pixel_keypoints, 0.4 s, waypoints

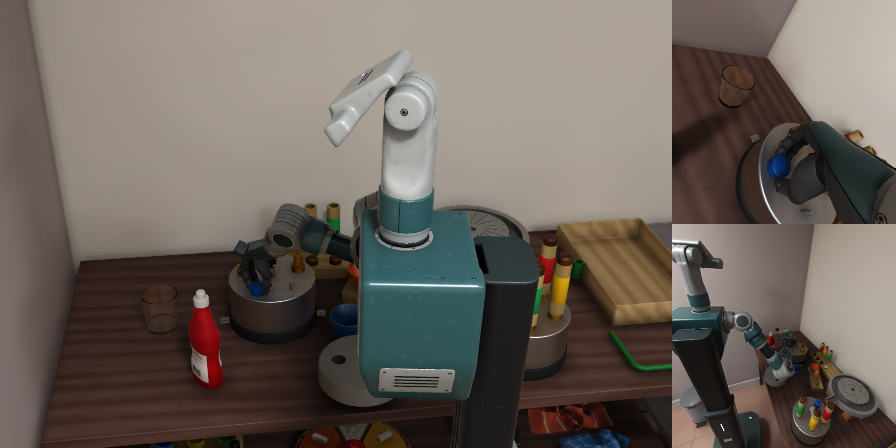R -170 135 1850, -1 86 50, -59 -41 69, 24, tips 9 27 124, 25 66 125, 6 67 125, -10 43 56, -22 42 51. Base. Camera 2010, 1 -86 -51

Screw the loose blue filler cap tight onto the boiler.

R420519500428598498415582501t499497500i500504500m500503501r500500500l500500500 B500500500
